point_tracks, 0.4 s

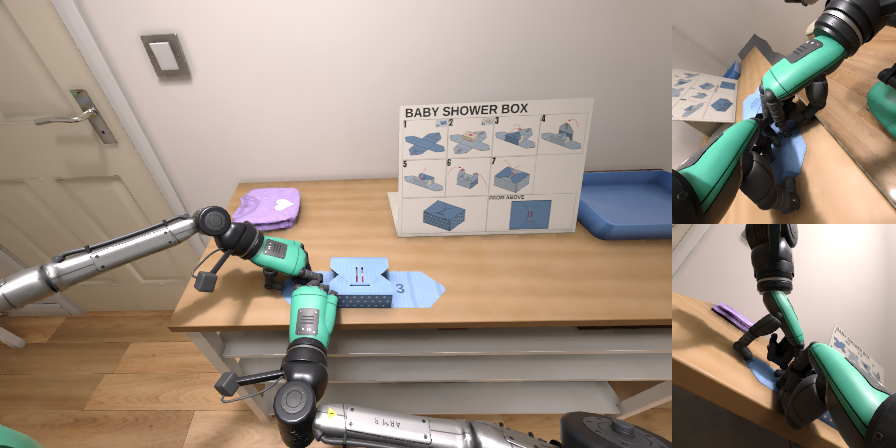R -49 149 533, 6 10 99, 1 -99 10, 0, tips 21 44 80, 17 49 125, 6 43 74, -10 40 66, -22 39 60. L -84 136 564, 11 69 72, -99 4 11, 30, tips 16 -15 107, 16 -77 107, 6 -44 74, -10 -40 66, -21 -39 60. Base. Camera 471, -4 -75 -66
0: (298.2, 311.3, 0.414)
1: (310.2, 303.1, 0.532)
2: (310.4, 292.7, 0.534)
3: (0.021, 0.044, 0.080)
4: (0.017, 0.049, 0.125)
5: (0.006, 0.043, 0.074)
6: (-0.010, 0.040, 0.066)
7: (-0.022, 0.039, 0.060)
10: (280.5, 252.9, 0.478)
11: (283.6, 287.9, 0.567)
12: (306.9, 287.5, 0.561)
13: (0.016, -0.015, 0.107)
14: (0.016, -0.077, 0.107)
15: (0.006, -0.044, 0.074)
16: (-0.010, -0.040, 0.066)
17: (-0.021, -0.039, 0.060)
base: (0.000, 0.000, 0.000)

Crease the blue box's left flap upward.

0: (298.1, 311.7, 0.415)
1: (310.0, 303.6, 0.533)
2: (310.2, 293.3, 0.535)
4: (0.018, 0.044, 0.123)
5: (0.006, 0.044, 0.074)
6: (-0.010, 0.040, 0.067)
10: (283.2, 242.2, 0.460)
11: (286.5, 280.0, 0.549)
12: (309.7, 279.6, 0.543)
13: (0.016, -0.017, 0.107)
17: (-0.020, -0.039, 0.060)
